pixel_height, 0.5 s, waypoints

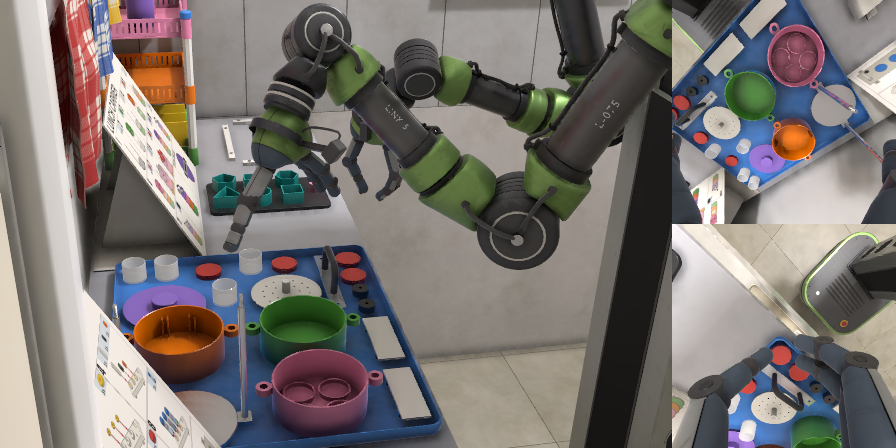R 77 636 1404, 0 100 0, 87 -1 -49, 21, tips 0 -20 145, 12 19 146, -12 19 146. L -58 509 1010, 0 100 0, -55 0 -83, 126, tips 0 101 128, 12 -101 129, -12 -101 129. Base. Camera 761, 1 45 89, 100 -2 0

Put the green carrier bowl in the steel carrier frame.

R372187124500500500501t500500500i500501500m500501500 L289246202t500485510i500515509m500515509 B500500500
